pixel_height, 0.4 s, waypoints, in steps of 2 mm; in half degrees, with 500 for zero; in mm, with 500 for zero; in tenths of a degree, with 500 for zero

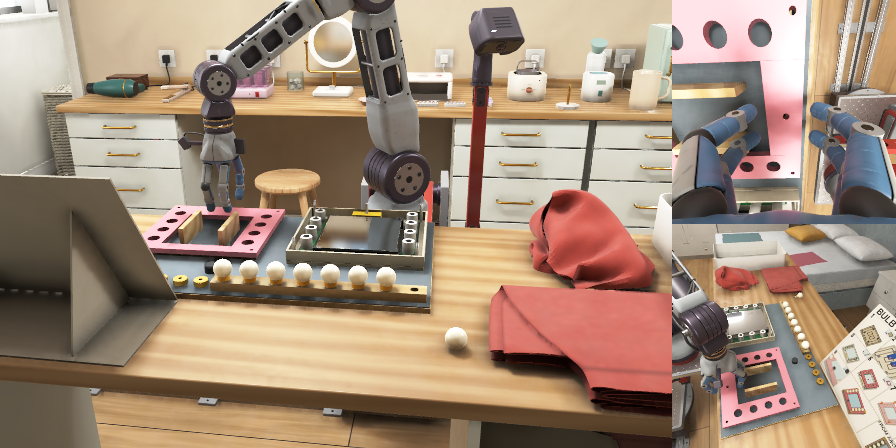R -247 455 1297, 0 100 0, 17 0 99, 59, tips 18 -38 146, 18 37 146, -18 38 146, -18 -38 146. Base. Camera 1314, -1 37 93, 100 2 0

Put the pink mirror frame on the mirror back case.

R226208419500500500501t500501500i500499500m500499500r500501500 B500500500
